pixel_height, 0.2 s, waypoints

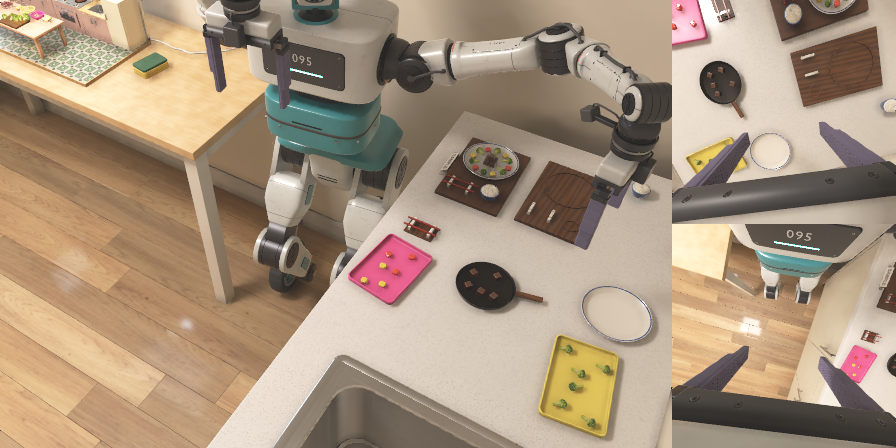R -164 713 1015, 0 100 0, 92 0 -40, 128. L 483 846 800, 0 100 -2, 64 2 76, 128. Base. Camera 991, 0 73 68, 100 0 0

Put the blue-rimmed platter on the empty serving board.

R251091278 L602222130503492500500 B500500500
